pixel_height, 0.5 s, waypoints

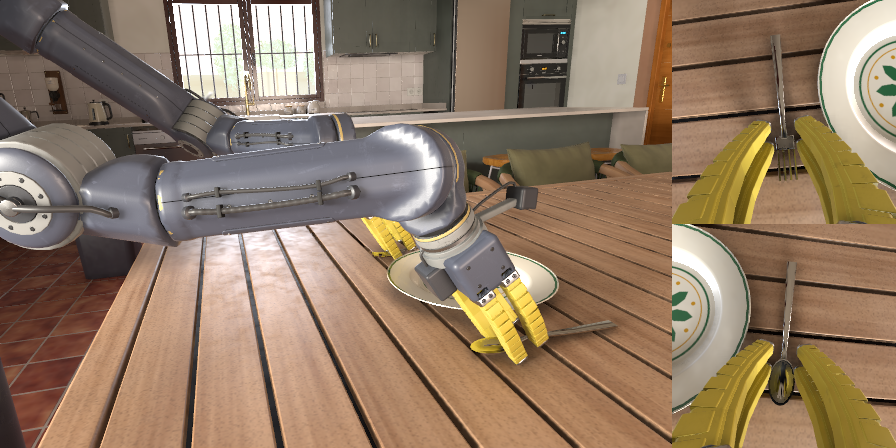R 192 268 447, 52 84 14, 26 0 -97, 26. L 106 268 774, 50 86 13, 26 0 -97, 26. Camera 283, -1 27 96, 100 4 0

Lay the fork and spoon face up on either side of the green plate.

R512335015500500500513 L397247013500500500513
